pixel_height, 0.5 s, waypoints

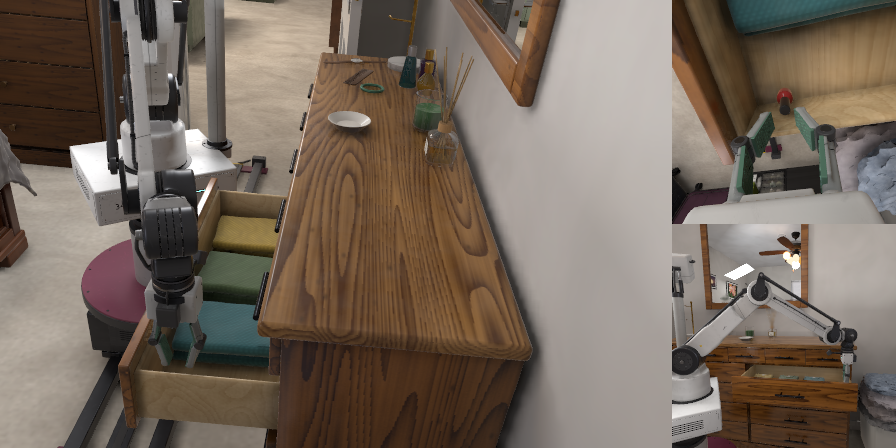R -204 728 737, 0 100 0, 100 0 -4, 28. Camera 841, 4 52 86, 100 -8 0

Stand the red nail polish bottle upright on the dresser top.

R180376067500500500500
